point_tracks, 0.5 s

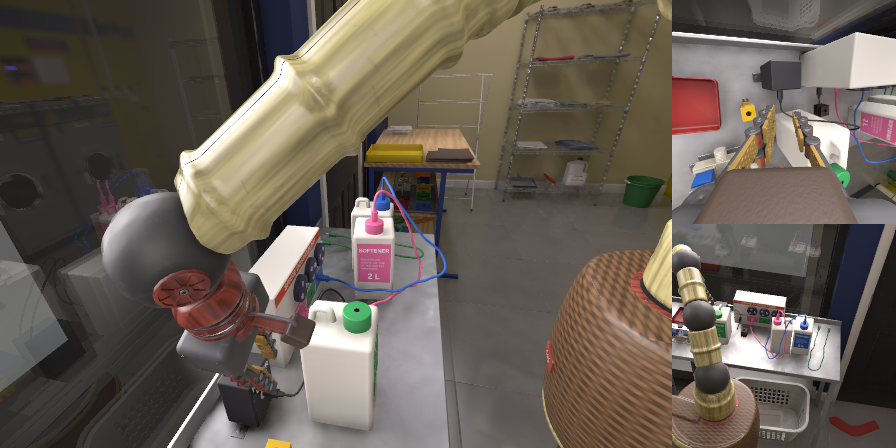R -102 197 439, 6 64 76, 20 -76 62, 28. Camera 539, -5 -90 -44
0: (236.3, 330.7, 0.348)
1: (256.3, 382.0, 0.424)
2: (268.0, 346.4, 0.454)

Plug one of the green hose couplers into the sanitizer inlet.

0: (259.5, 207.4, 0.403)
1: (259.6, 285.7, 0.454)
2: (272.6, 263.7, 0.492)
